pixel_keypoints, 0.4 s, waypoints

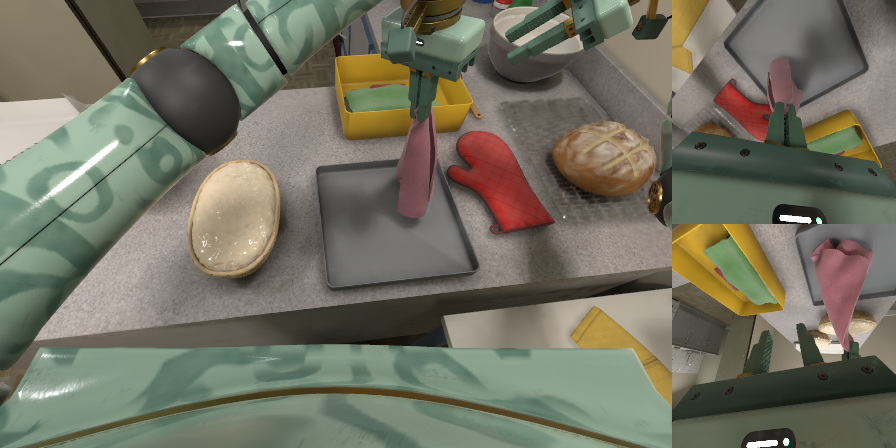R 287 -285 452, -60 16 78, -9 96 -26, 34. L 126 -171 425, 15 53 84, -72 -53 46, 3. Base. Head 0 60. Camera 548, 0 -50 -87

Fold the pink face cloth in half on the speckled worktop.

R781191525674248501679287493 L596129358580299358594300360 B500500500
